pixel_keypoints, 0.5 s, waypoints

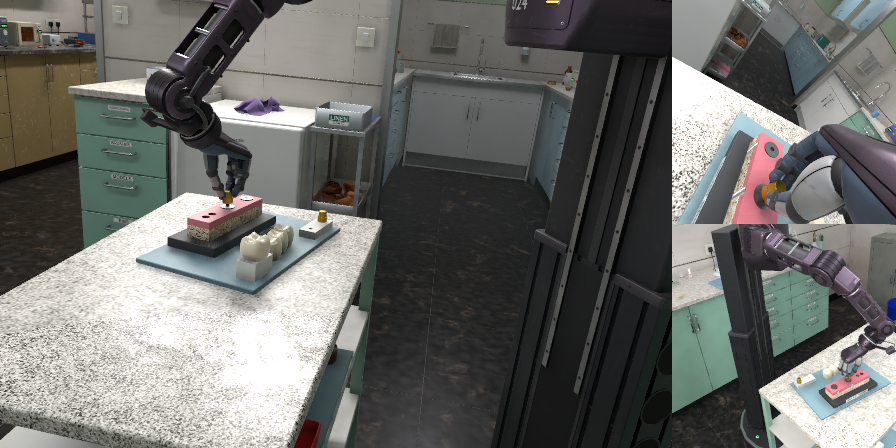R -186 -56 954, -1 92 39, 62 -30 73, 7, tips 12 30 104, 20 49 105, 5 50 105, -8 35 47, -18 35 43. Base. Camera 360, 8 -94 -32

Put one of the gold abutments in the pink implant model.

R385348501386455504394451499t502515495i499493497m500492496r500500500l500500500 B500500500
